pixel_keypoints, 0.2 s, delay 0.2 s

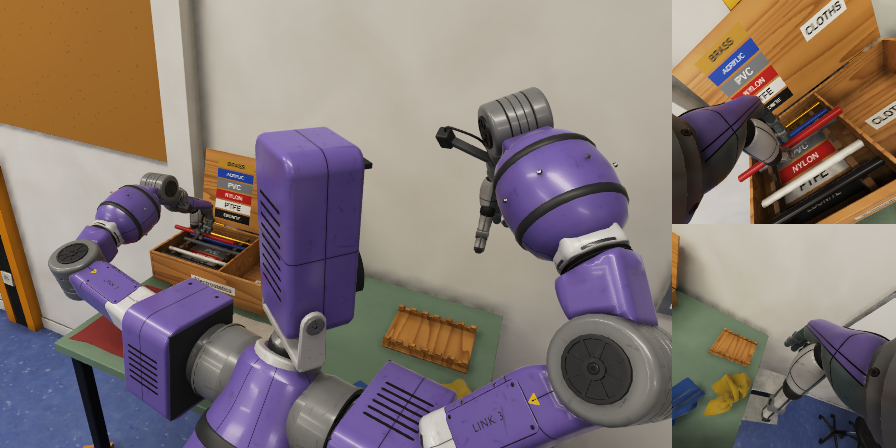R 244 11 733, -7 89 45, 54 -35 77, 96, tips 15 -12 123, 21 106 124, 4 106 125, -13 107 122. L -374 26 1322, -2 83 55, -46 48 -75, 7, tips 15 -36 125, 21 -58 126, 4 -58 125, -13 -57 122. Base. Camera 787, 6 -89 -46

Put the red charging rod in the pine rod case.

R671400500 L362469508366525510370520505t499489497i499506498m500503499r500502499 B500500500
